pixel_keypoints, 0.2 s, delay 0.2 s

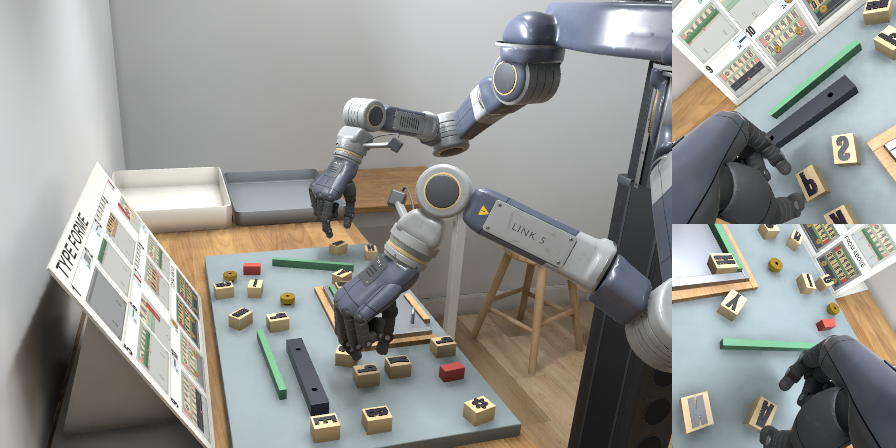R 5 6 1247, 6 90 43, -68 35 -65, 23, tips 15 20 124, 16 74 125, 6 43 74, -10 40 66, -21 39 60. L 44 167 816, 11 92 38, 96 -20 21, 10, tips 15 -29 125, 15 -64 125, 7 -44 74, -10 -40 66, -21 -39 59. Base. Camera 518, 3 -94 -35

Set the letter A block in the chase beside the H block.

R497422504508496506493509503t500500500i500500500m500500499r500500499l500500500 L523565500541680499523687500t500500500i500501499m500500500r500500500l500500500 B500500500
